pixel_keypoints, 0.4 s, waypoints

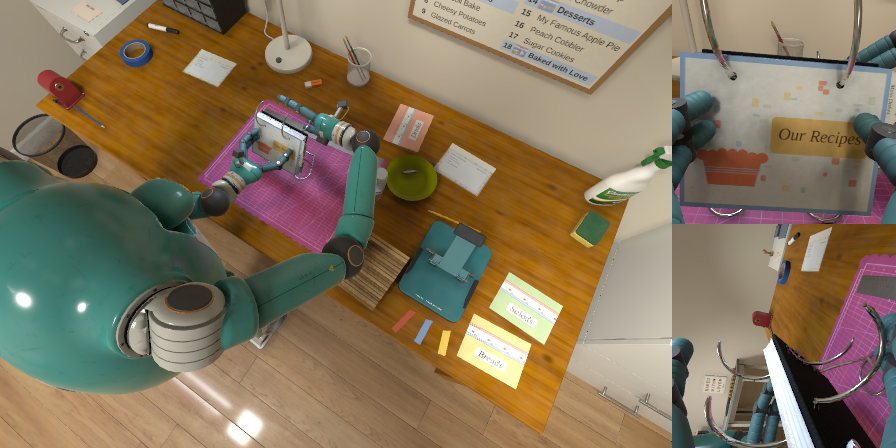R -108 -308 913, -78 -47 41, 38 17 91, 126, tips 0 -75 145, 12 74 146, -12 74 146. L -184 -227 932, 52 -74 43, 85 48 -22, 100, tips 0 59 145, 12 -57 146, -12 -58 146. Base. Camera 948, -1 -35 -94

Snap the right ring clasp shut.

R491362492441332489472340481t500500500i500500500m500500500 L408422500451392501419368499i500500500m500500500 B500500500
